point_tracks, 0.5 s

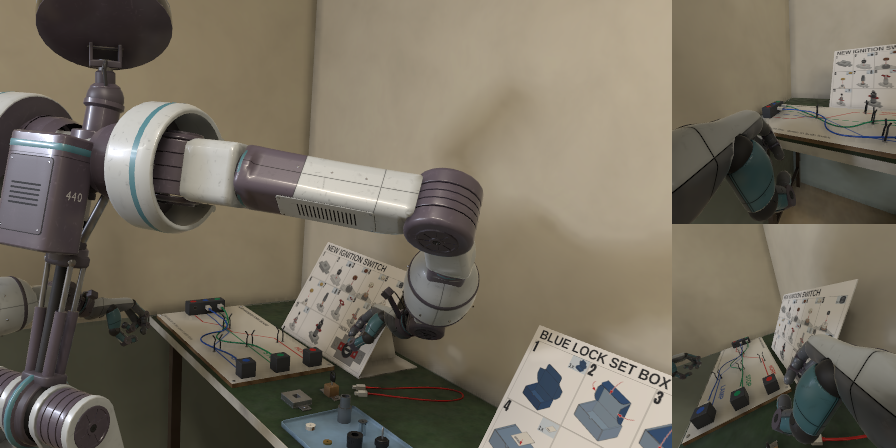R 34 284 1665, -76 59 27, 11 -28 95, 9, tips 25 37 133, 26 79 136, 9 55 93. L -548 319 1907, 52 84 18, -33 39 -86, 10, tips 24 -37 134, 26 -79 136, 9 -54 93. Base. Camera 1481, 6 -98 -17
0: (387.4, 312.5, 1.633)
1: (348.3, 342.4, 1.651)
2: (349.4, 337.1, 1.678)
3: (0.025, 0.037, 0.133)
4: (0.026, 0.079, 0.136)
5: (0.009, 0.055, 0.093)
10: (114.1, 302.1, 1.885)
11: (135.8, 340.0, 1.894)
12: (141.9, 334.4, 1.920)
13: (0.024, -0.037, 0.134)
14: (0.026, -0.079, 0.136)
15: (0.009, -0.054, 0.093)
base: (0.000, 0.000, 0.000)

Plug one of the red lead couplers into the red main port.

0: (408.9, 340.6, 1.609)
1: (375.4, 377.7, 1.625)
2: (375.8, 372.0, 1.653)
10: (114.1, 302.0, 1.885)
11: (135.8, 340.0, 1.894)
12: (141.9, 334.3, 1.920)
13: (0.023, -0.037, 0.133)
14: (0.026, -0.079, 0.135)
